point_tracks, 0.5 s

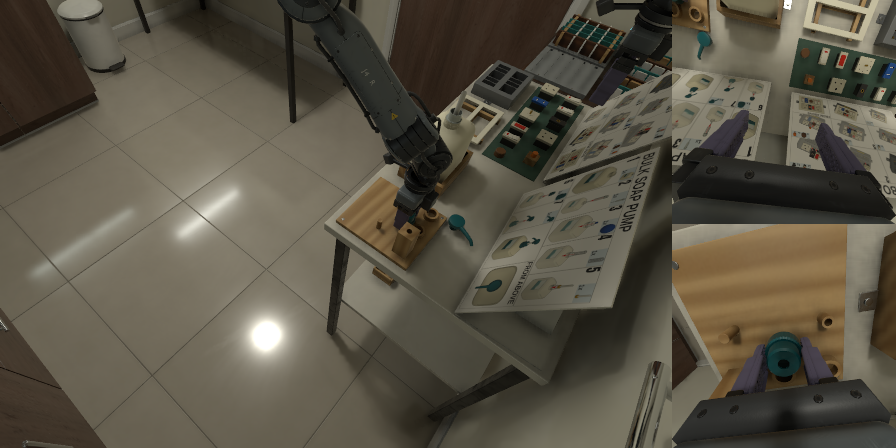R 169 -15 873, -6 57 82, 63 -61 47, 46. L 553 -282 742, -6 57 82, 63 -62 47, 94. Base. Camera 1505, 6 -57 -82
0: (417.4, 183.8, 0.775)
1: (397.8, 225.3, 0.858)
2: (412.6, 208.6, 0.889)
10: (651.2, 25.3, 0.643)
11: (613.4, 73.3, 0.769)
12: (598.0, 97.7, 0.715)
base: (0.000, 0.000, 0.000)

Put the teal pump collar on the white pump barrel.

0: (422.2, 170.8, 0.744)
1: (401.8, 214.7, 0.828)
2: (416.2, 198.7, 0.857)
10: (651.3, 25.2, 0.643)
11: (613.5, 73.2, 0.769)
12: (598.2, 97.6, 0.715)
